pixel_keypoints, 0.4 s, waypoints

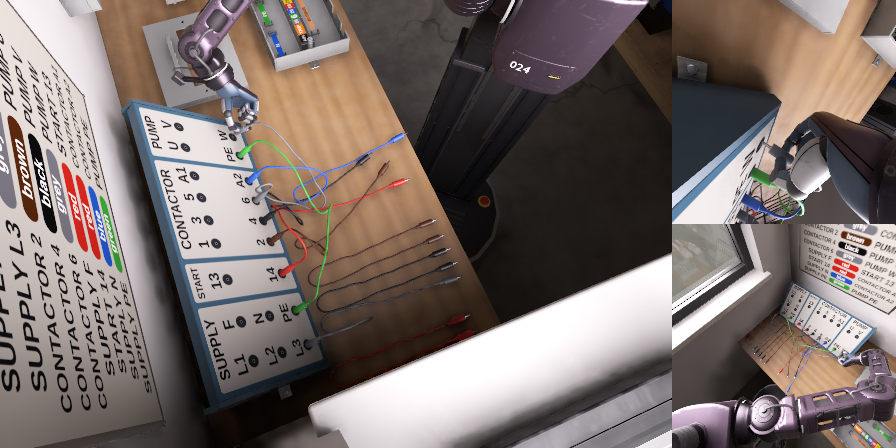R -205 -200 1001, 17 97 15, 50 -21 84, 1, tips 16 29 89, 16 47 91, 5 38 53, -8 37 47, -19 36 43. Base. Camera 958, 4 -34 -94

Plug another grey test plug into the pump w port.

R397281498406363501410363495t503515492i504485490m500501499r500500499l500500500 B500500500
